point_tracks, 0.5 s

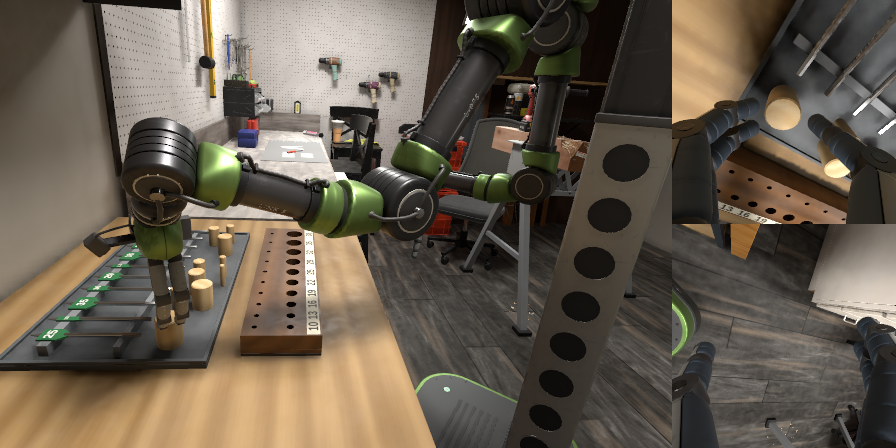R 233 54 1331, -33 77 55, -42 -64 64, 126, tips 0 -75 146, 12 74 147, -12 74 147. L -247 119 555, -6 94 34, -56 -31 77, 44, tips 0 31 146, 12 -30 146, -12 -30 146. Base. Camera 1177, 6 -94 -34
0: (417.2, 211.3, 1.265)
1: (413.5, 252.8, 1.284)
2: (391.0, 224.9, 1.378)
3: (0.000, -0.075, 0.146)
4: (0.012, 0.074, 0.147)
5: (-0.012, 0.074, 0.147)
10: (157.0, 227.9, 0.514)
11: (160.6, 294.9, 0.580)
12: (170.5, 316.0, 0.530)
13: (0.000, 0.031, 0.146)
14: (0.012, -0.030, 0.146)
15: (-0.012, -0.030, 0.146)
base: (0.000, 0.000, 0.000)

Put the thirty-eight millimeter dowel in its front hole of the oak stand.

0: (417.2, 211.4, 1.265)
1: (413.5, 252.8, 1.284)
2: (391.0, 224.9, 1.378)
10: (159.3, 241.3, 0.521)
11: (162.5, 305.9, 0.587)
12: (172.6, 328.0, 0.537)
13: (0.000, 0.031, 0.145)
14: (0.012, -0.031, 0.147)
15: (-0.012, -0.031, 0.147)
